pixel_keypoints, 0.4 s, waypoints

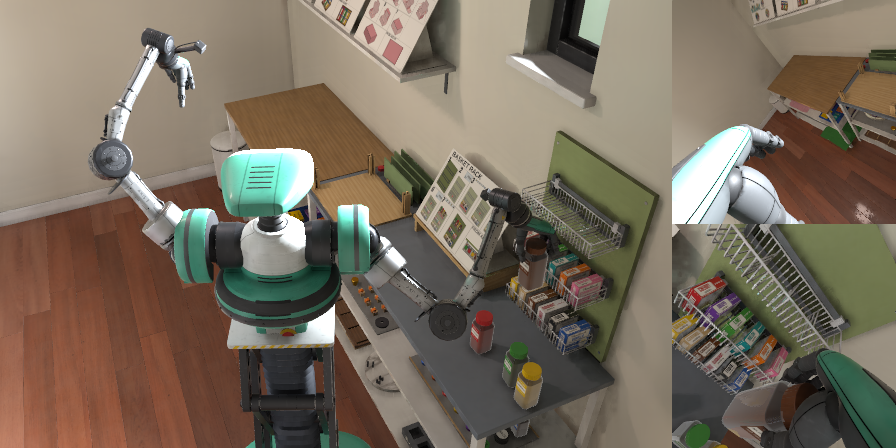R 529 79 1663, 12 89 44, 91 -28 31, 50, tips 16 12 125, 21 77 126, 4 77 125, -12 77 122, -28 88 110. L -429 -371 1779, 4 80 60, -1 60 -80, 96, tips 15 12 123, 21 -106 124, 4 -106 125, -13 -107 122, -28 -104 102. Base. Camera 1543, -4 -80 -60

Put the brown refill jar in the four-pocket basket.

R728414451718484454735475450t500529494i500482497m500492498r500496499l500501500 L342245500 B500500500
